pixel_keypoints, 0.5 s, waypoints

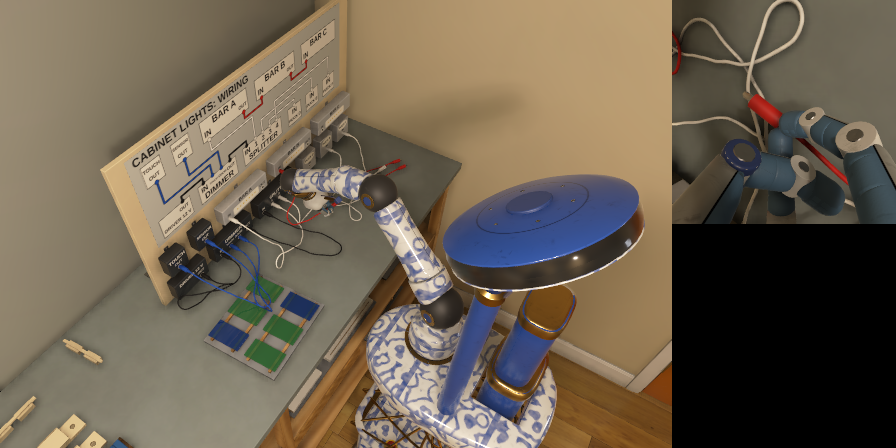R -22 -61 1773, 42 26 87, -68 72 12, 12, tips 0 28 101, 7 1 144, -7 1 145. Base. Camera 1360, 0 -65 -76

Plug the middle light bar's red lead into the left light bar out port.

R473451474489470477483472478t500500500i488498493m513499494 B500500500
